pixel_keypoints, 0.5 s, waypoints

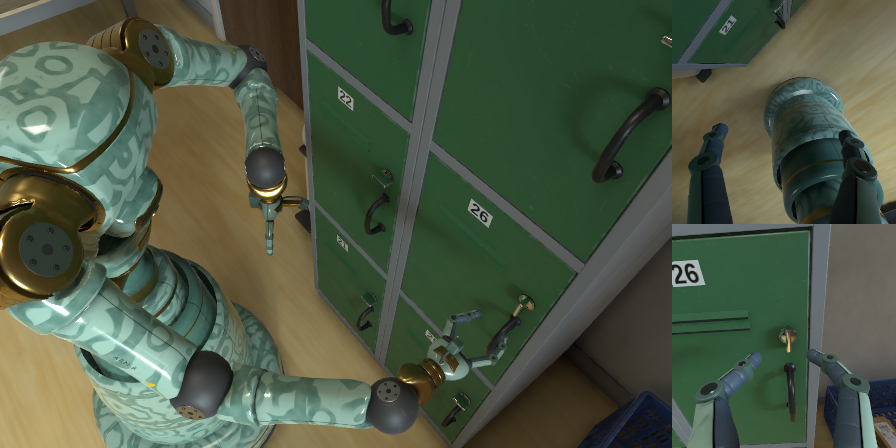R 206 140 715, 79 -49 36, 61 65 -46, 35, tips 0 -23 97, 0 23 97. L -115 9 992, 0 58 81, -12 81 -58, 83, tips 0 50 96, 0 -49 97. Camera 1468, 0 -58 -81

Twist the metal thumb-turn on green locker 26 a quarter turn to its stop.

R584733504633630505665678502t500500500i500500500 L433447504434542503444476503
